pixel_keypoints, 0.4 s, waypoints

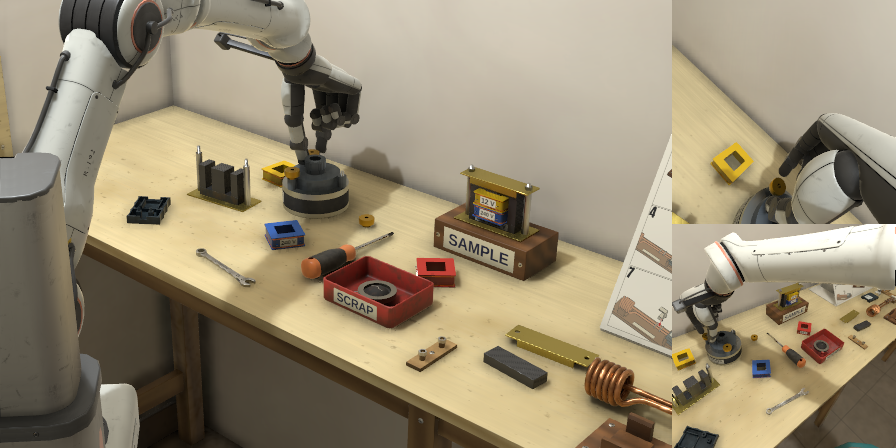R -41 -132 1915, -1 90 44, 52 -37 77, 17, tips 21 39 177, 21 95 179, 9 61 104, -14 57 93, -31 55 84. Base. Camera 799, 1 -90 -43

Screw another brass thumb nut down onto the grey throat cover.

R475284500470388501480380498t500505500i501493500m499501501r500500501l500500499 B500500500
